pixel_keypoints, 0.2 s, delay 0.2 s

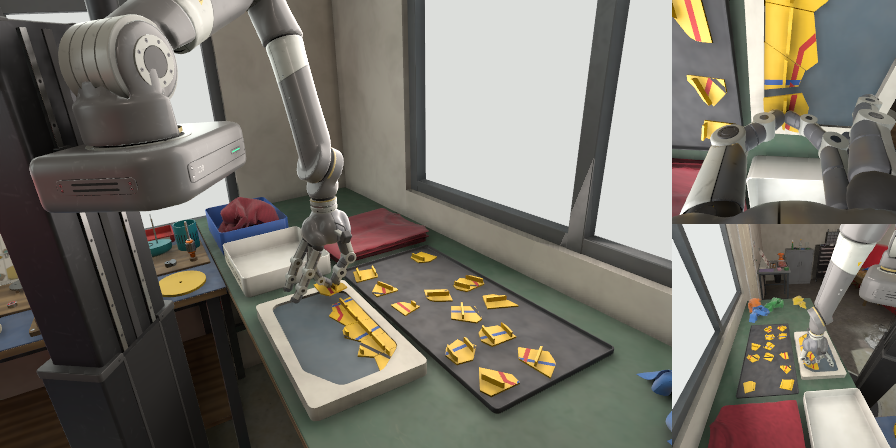R -12 130 1006, 8 93 36, -89 23 -39, 0, tips 0 -11 175, 30 103 173, 0 10 177, -30 100 175. Base. Camera 560, -8 -93 -36

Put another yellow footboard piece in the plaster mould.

R490514500498581500490585501t500514493i500506496m500476488r500500500 B500500500
